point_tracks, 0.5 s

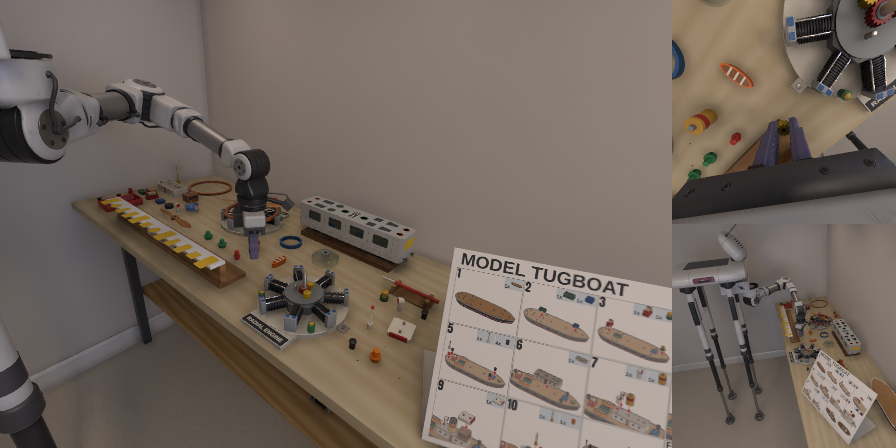R -208 70 818, -8 91 41, 31 42 -85, 15. Base. Camera 501, 8 -91 -41
0: (251.5, 206.7, 0.769)
1: (252.0, 247.5, 0.833)
2: (253.3, 254.3, 0.803)
base: (0.000, 0.000, 0.000)

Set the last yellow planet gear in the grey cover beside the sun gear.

0: (288.3, 223.0, 0.702)
1: (288.2, 266.8, 0.764)
2: (285.8, 273.5, 0.738)
